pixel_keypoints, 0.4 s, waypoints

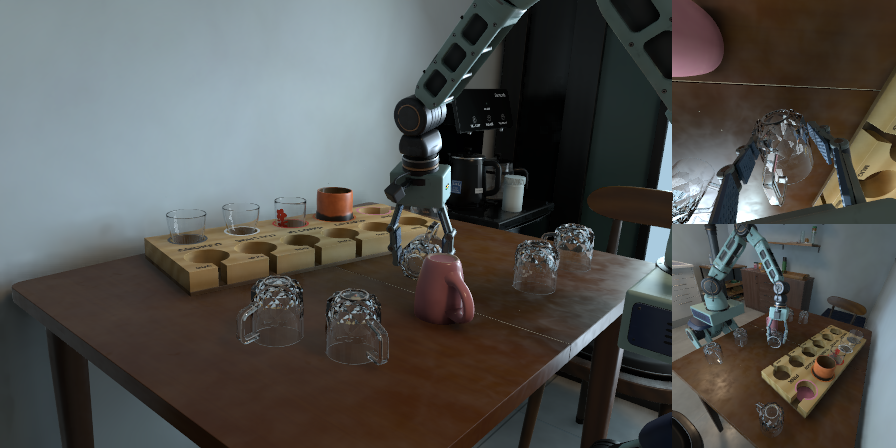R 160 65 1070, 7 89 45, -91 -13 40, 81. Camera 373, 2 -97 -26

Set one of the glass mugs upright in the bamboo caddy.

R593452552611552510560540510
